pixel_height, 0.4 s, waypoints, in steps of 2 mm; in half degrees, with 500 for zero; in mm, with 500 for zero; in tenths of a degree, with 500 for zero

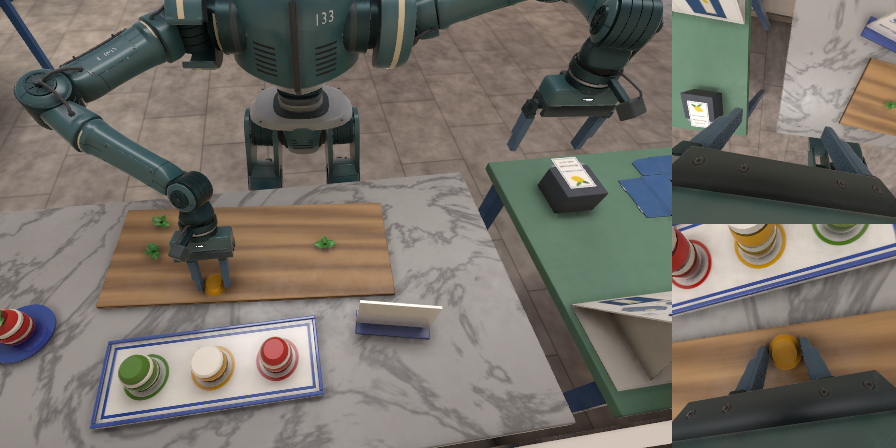R -237 696 338, 6 91 -42, -99 0 -13, 44. L 391 436 497, 0 100 0, -100 0 -6, 110. Base. Camera 1585, 2 82 58, 100 -3 0

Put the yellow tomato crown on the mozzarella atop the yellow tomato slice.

R209278458500500500499 B500500500
